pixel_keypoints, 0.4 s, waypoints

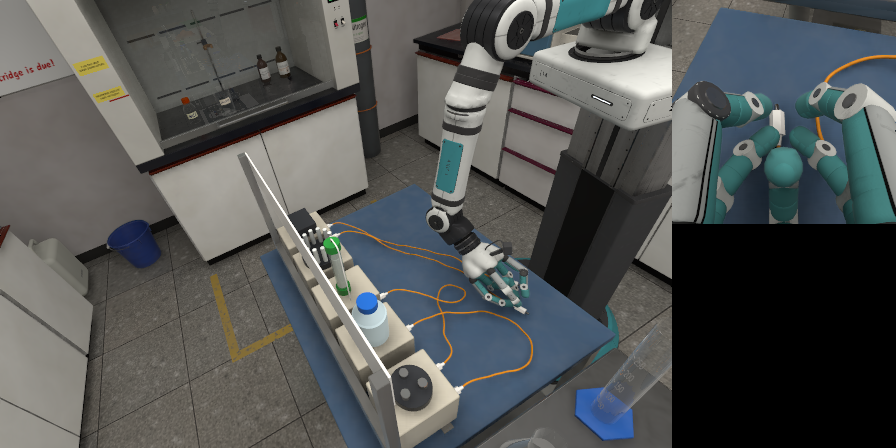R 420 177 813, 61 78 -13, -64 58 51, 25, tips 0 -28 146, 27 -9 147, 7 10 146, 12 -17 93, -11 -4 146. Base. Camera 775, -18 -73 -66

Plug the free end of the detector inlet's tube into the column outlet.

R642555511683607517669619511t500500500i500500500m500500500r500500500l500500500 B500500500
